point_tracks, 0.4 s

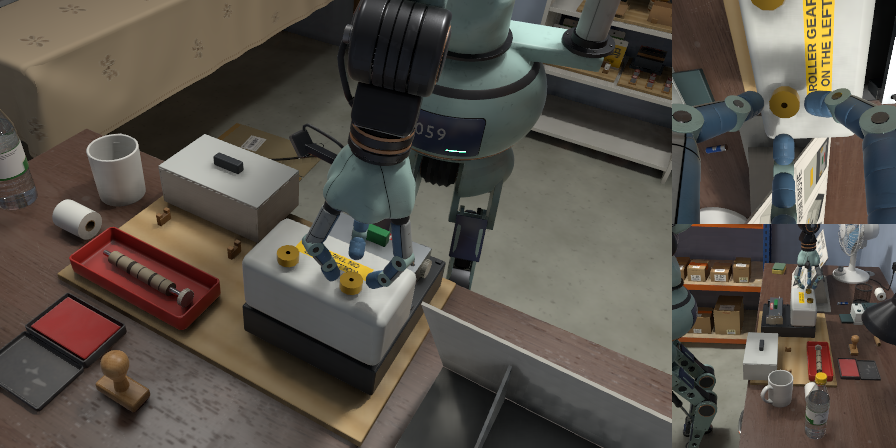R 21 44 659, -13 77 62, 91 -16 39, 35, tips 0 -26 146, 22 13 147, -22 13 147. Base. Camera 648, 5 -76 -65
0: (372.3, 173.5, 0.585)
1: (331.0, 268.1, 0.649)
2: (376.0, 258.7, 0.670)
3: (0.000, -0.026, 0.146)
4: (0.022, 0.013, 0.147)
5: (-0.022, 0.013, 0.147)
base: (0.000, 0.000, 0.000)

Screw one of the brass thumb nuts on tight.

0: (368.7, 191.3, 0.600)
1: (328.5, 282.2, 0.663)
2: (372.8, 272.6, 0.685)
3: (0.000, -0.025, 0.146)
